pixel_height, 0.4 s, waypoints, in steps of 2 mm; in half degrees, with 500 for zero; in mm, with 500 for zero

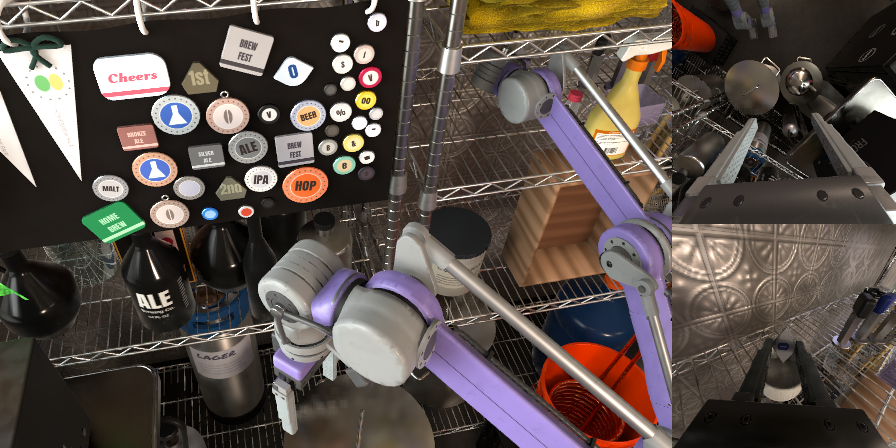R 403 633 1135, 45 36 82, 88 0 -48, 33. L -33 689 360, 0 100 0, -55 0 -83, 80. Camera 1945, 0 71 70, 100 0 0

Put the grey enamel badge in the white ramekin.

R515070641486499507468
